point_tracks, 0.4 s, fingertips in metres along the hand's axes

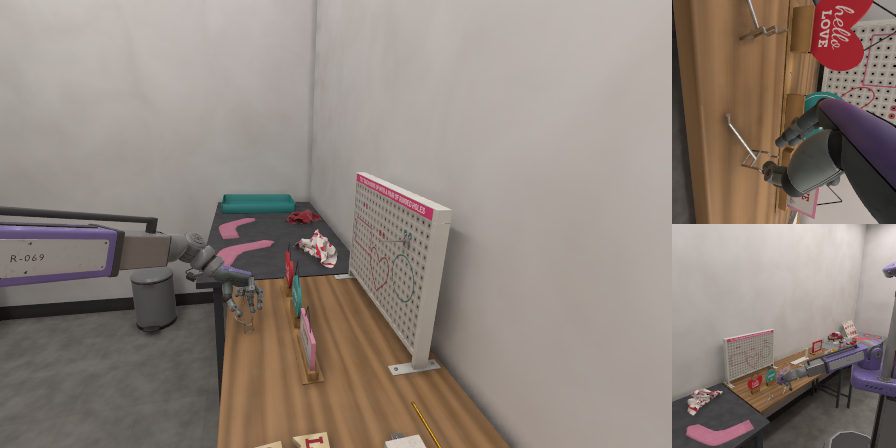R -251 238 922, 38 86 -34, 73 -5 68, 30, tips 21 30 122, 21 68 123, 4 83 123, -8 25 75, -17 29 66. Base. Camera 567, 6 -96 -29
0: (233.2, 269.4, 0.963)
1: (236.7, 310.5, 0.904)
2: (253.2, 306.4, 0.939)
3 thumb: (0.021, 0.030, 0.122)
4 index: (0.021, 0.068, 0.123)
5 middle: (0.004, 0.083, 0.123)
6 ring: (-0.008, 0.025, 0.075)
7 little: (-0.017, 0.029, 0.066)
base: (0.000, 0.000, 0.000)

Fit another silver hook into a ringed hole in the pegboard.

0: (231.4, 280.8, 0.967)
1: (234.3, 322.6, 0.909)
2: (250.9, 318.1, 0.943)
3 thumb: (0.021, 0.031, 0.122)
base: (0.000, 0.000, 0.001)
